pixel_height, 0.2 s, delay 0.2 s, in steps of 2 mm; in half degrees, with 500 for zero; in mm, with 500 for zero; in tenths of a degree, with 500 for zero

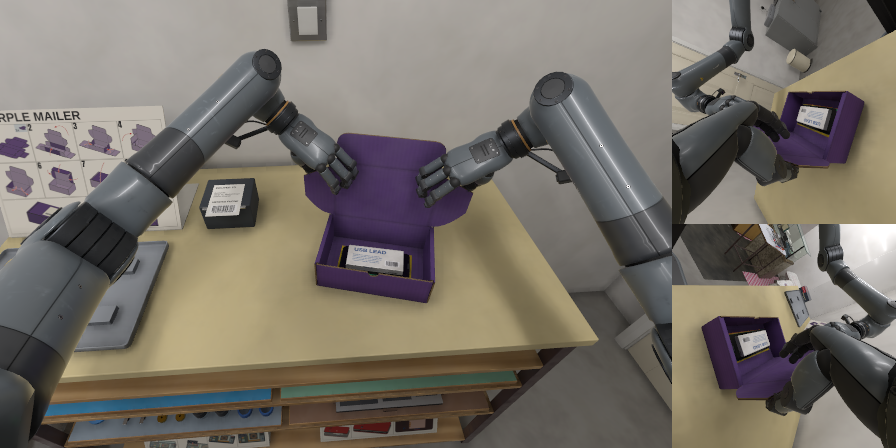R 213 409 498, -17 91 37, -95 -5 -32, 63, tips 16 9 124, 27 87 125, 6 89 125, -16 86 121. L -21 411 544, 28 91 29, -77 3 64, 41, tips 17 -22 123, 26 -76 124, 6 -83 124, -16 -90 121. Base. Camera 1443, 0 70 71, 100 0 0

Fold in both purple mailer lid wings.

R445197516503521502443t504541490i498473496m500483498r500494500 L325183516502479496493t500499500i500501500m500505501r501509500
